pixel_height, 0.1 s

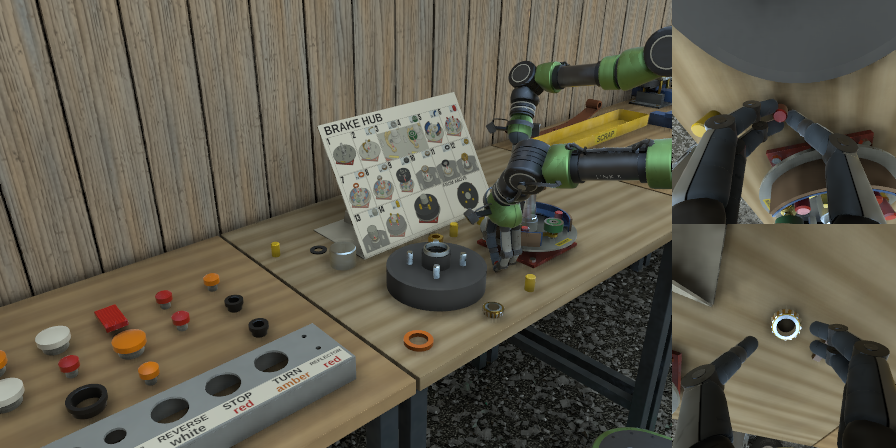R 440 559 1450, 0 100 0, 39 0 92, 57, tips 0 -38 145, 12 36 147, -12 36 146. L 301 594 1059, 0 100 1, -29 -1 96, 4, tips 0 10 145, 12 -15 147, -12 -7 146. Base. Camera 618, -2 43 90, 100 5 0

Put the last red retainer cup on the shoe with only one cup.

R516172059500500500501t500500500i500501499m500500500 L498236068500502500496t500494497i500507498m500501500
